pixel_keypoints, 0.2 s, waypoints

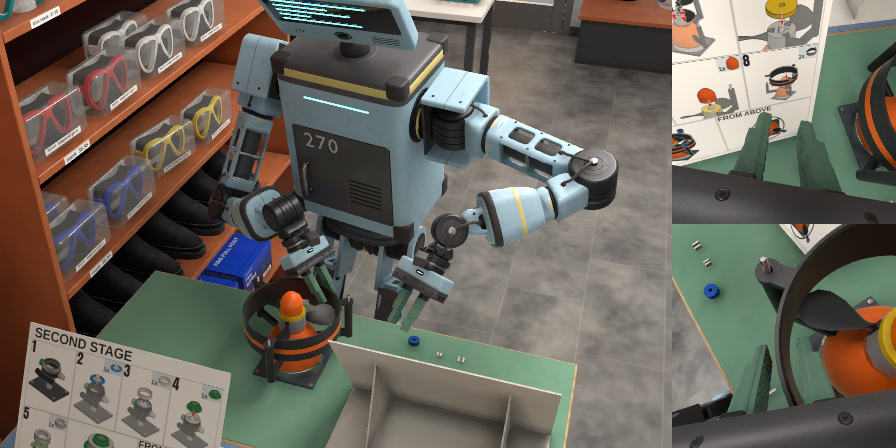R -21 158 1787, 46 88 8, -68 41 -61, 24. L 129 196 1607, -47 88 3, -71 -40 59, 24. Base. Camera 1259, -1 -83 -56

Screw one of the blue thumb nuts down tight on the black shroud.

R465526497496591497483605497 L589563500548630504575653499 B500500500
